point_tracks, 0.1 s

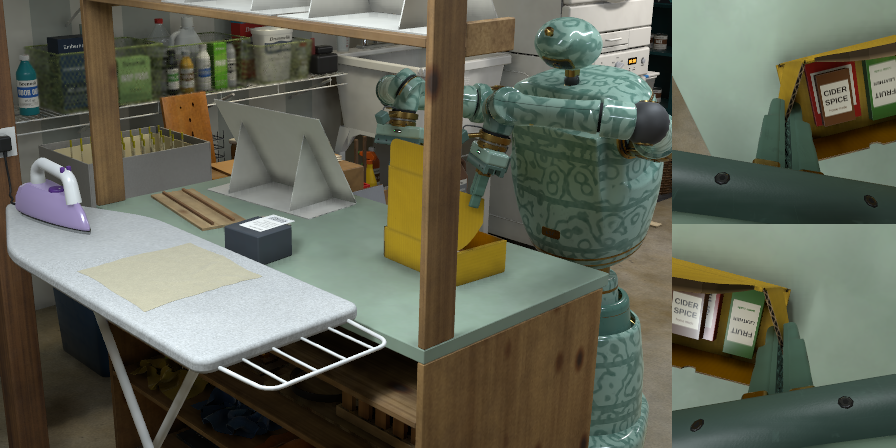R 140 -110 2283, -12 99 8, -90 -15 41, 2. L 296 -49 2088, -27 93 25, -19 -31 93, 2. Base. Camera 1614, 0 -95 -31
0: (401.1, 124.9, 2.274)
1: (398.9, 176.5, 2.279)
2: (390.2, 175.4, 2.288)
10: (490.1, 147.2, 2.058)
11: (471.3, 198.9, 2.098)
12: (474.5, 201.8, 2.078)
base: (0.000, 0.000, 0.000)

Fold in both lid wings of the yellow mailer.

0: (413.0, 127.3, 2.262)
1: (404.1, 178.5, 2.269)
2: (398.0, 176.7, 2.284)
10: (484.7, 145.3, 2.087)
11: (467.4, 198.1, 2.113)
12: (473.6, 200.4, 2.097)
